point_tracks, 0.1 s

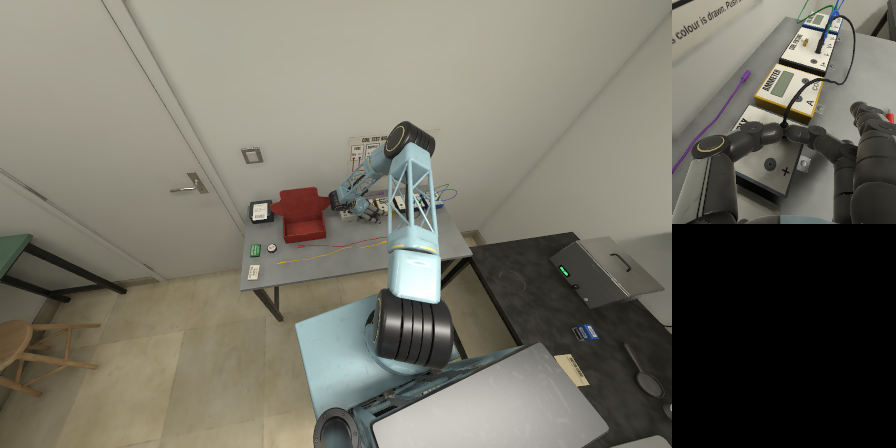R 201 -100 1275, 69 4 72, 49 70 -51, 4, tips 0 -14 159, 30 95 176, 0 13 161, -30 95 176. Camera 1027, 0 -60 -80
0: (357.3, 203.2, 1.188)
1: (369.2, 204.0, 1.281)
2: (371.6, 206.8, 1.269)
3: (0.000, -0.014, 0.159)
4: (0.030, 0.095, 0.176)
5: (0.000, 0.013, 0.161)
6: (-0.030, 0.095, 0.176)

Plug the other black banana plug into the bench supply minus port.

0: (357.2, 204.5, 1.197)
1: (369.1, 205.5, 1.289)
2: (371.1, 207.8, 1.279)
3: (0.000, 0.004, 0.147)
5: (0.000, -0.014, 0.142)
